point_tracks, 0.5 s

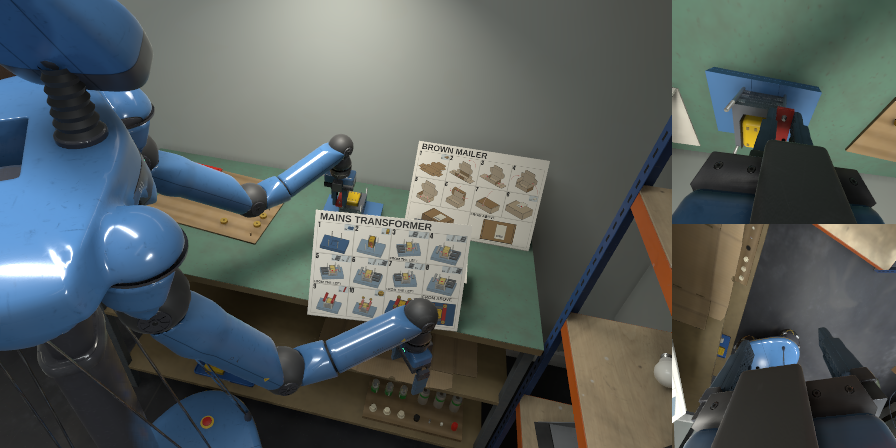R 177 369 1184, -4 76 65, 38 62 -69, 94. L 13 -78 1582, -1 69 72, -97 -18 16, 22. Base. Camera 1936, 4 -76 -65
0: (413.0, 342.1, 1.105)
1: (395.3, 352.2, 1.223)
2: (417.3, 390.2, 1.144)
10: (339.4, 172.1, 1.496)
11: (332.6, 198.7, 1.586)
12: (345.0, 200.8, 1.579)
base: (0.000, 0.000, 0.000)

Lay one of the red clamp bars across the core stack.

0: (413.1, 342.2, 1.106)
1: (395.4, 352.2, 1.223)
2: (417.4, 390.2, 1.144)
10: (339.8, 173.0, 1.509)
11: (335.7, 201.7, 1.590)
12: (341.5, 202.7, 1.587)
